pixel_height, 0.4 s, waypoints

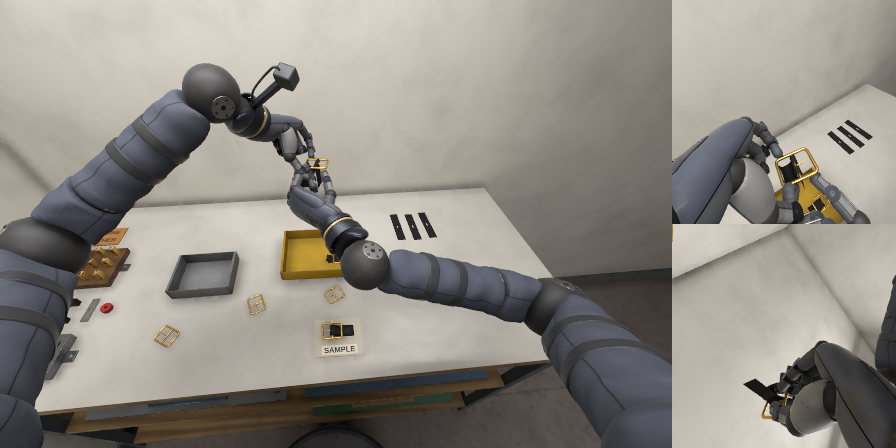R -40 309 430, 10 -18 98, -99 6 11, 5, tips 15 32 124, 16 61 125, 6 44 74, -10 40 66, -21 39 60. L -52 303 458, 44 89 -9, -16 -2 -99, 21, tips 17 -22 107, 17 -70 109, 6 -45 62, -10 -43 55, -22 -42 50. Base. Head 0 46. Camera 620, 0 72 69, 100 0 0

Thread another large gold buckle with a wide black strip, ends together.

R317171311500500500501t500500500i499501500m501500500r500500500l500500500 L310165317500500500483t499490497i503515493m500500500r500500500l501500500 B500500500 E500498
